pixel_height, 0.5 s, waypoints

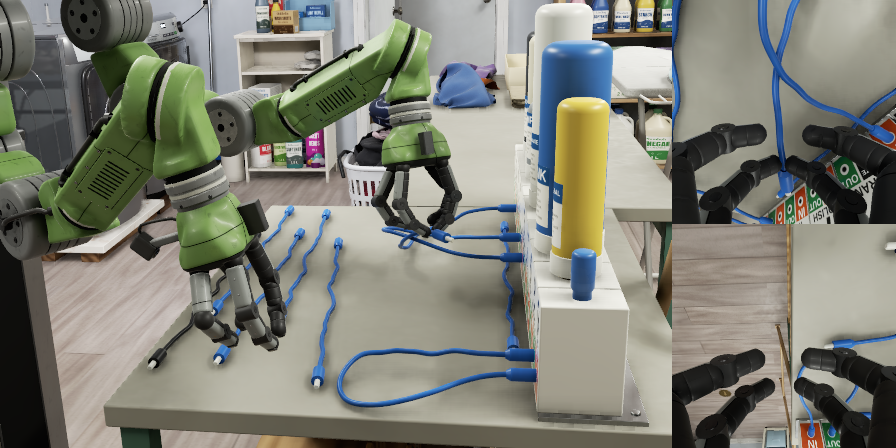R -95 366 809, 29 95 -5, 17 0 99, 26, tips 18 -21 130, 18 21 130, -18 16 147, -18 -16 147. L 113 373 1168, 10 96 -26, 94 0 35, 26, tips 18 21 131, 18 -21 130, -18 -9 144, -18 9 144. Base. Camera 463, -1 29 96, 100 4 0

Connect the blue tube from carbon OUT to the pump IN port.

R256333097500500500499t500501500i500500501m500500500r500500500 L435207088500434501499t500500500i500500500m500518491r500483491 B500500500
